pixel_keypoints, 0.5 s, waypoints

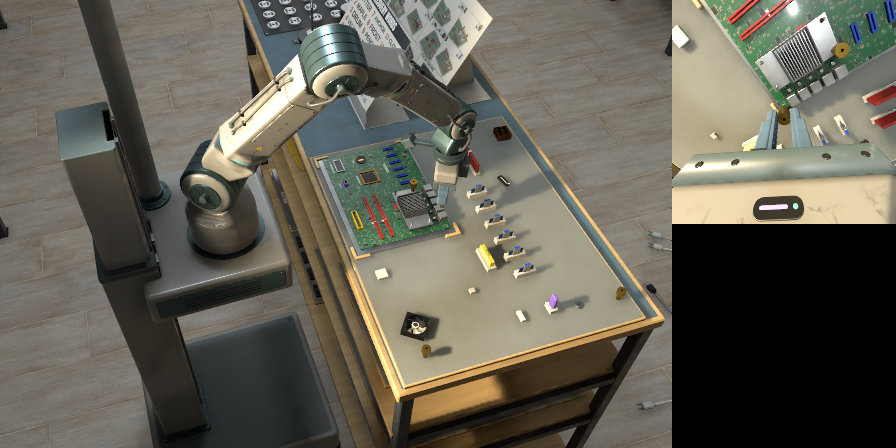R 235 -63 1569, 1 66 75, 18 -74 65, 16. Base. Camera 1257, -1 -66 -75

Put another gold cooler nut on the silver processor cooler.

R580420505578484506572471503 B500500500
